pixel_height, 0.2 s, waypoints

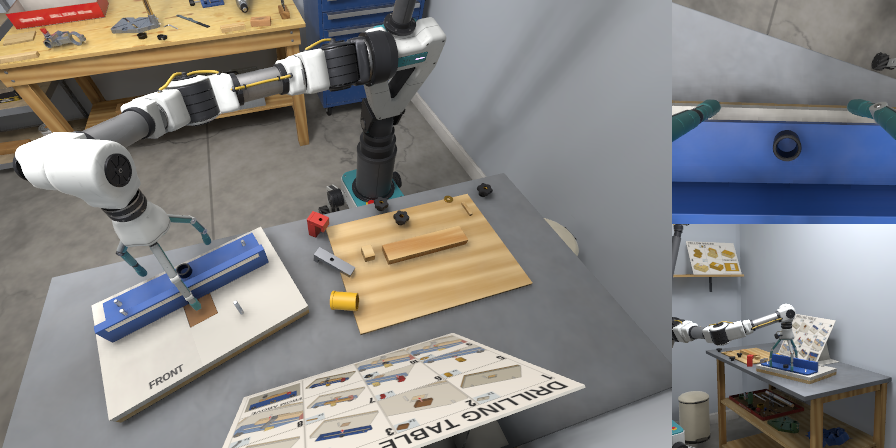R -342 592 335, 1 100 0, 100 -1 6, 161, tips 0 -83 200, 71 41 200, -83 49 199. Base. Camera 654, -2 79 61, 100 2 0

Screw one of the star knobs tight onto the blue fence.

R179267070t500501500i500500500m500500500 B500500500
